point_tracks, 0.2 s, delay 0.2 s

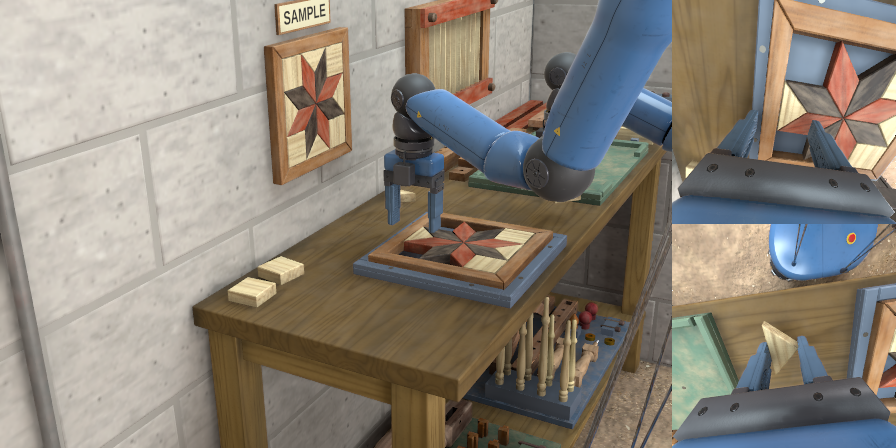R 430 -69 1574, 4 93 36, -49 33 -81, 39. L 138 -7 1446, 3 93 36, 84 17 -51, 71. Base. Camera 580, -4 -93 -36
0: (561.2, 126.9, 1.531)
1: (561.5, 183.0, 1.598)
2: (553.4, 191.9, 1.551)
10: (412.8, 154.2, 1.403)
11: (435.9, 223.5, 1.423)
12: (390.6, 215.2, 1.470)
base: (0.000, 0.000, 0.000)

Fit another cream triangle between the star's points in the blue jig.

0: (527.2, 129.9, 1.483)
1: (528.9, 188.1, 1.548)
2: (519.5, 196.6, 1.504)
10: (350.2, 160.5, 1.371)
11: (373.9, 231.9, 1.388)
12: (331.7, 222.1, 1.440)
